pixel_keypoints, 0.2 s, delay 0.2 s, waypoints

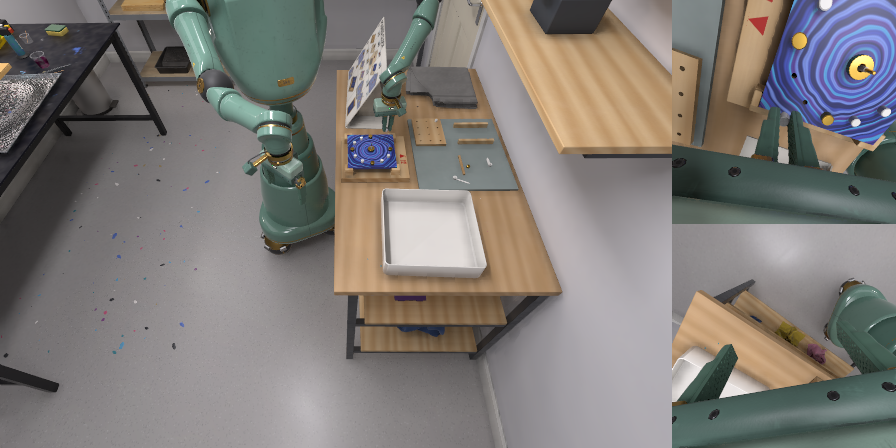R -137 -96 977, 1 58 81, -76 -52 38, 110. L 195 -369 1356, 2 57 82, -99 12 -6, 11. Base. Camera 1797, -2 -58 -82

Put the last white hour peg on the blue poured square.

R444399500467464500434430500 L546323505541363505545362504 B500500499
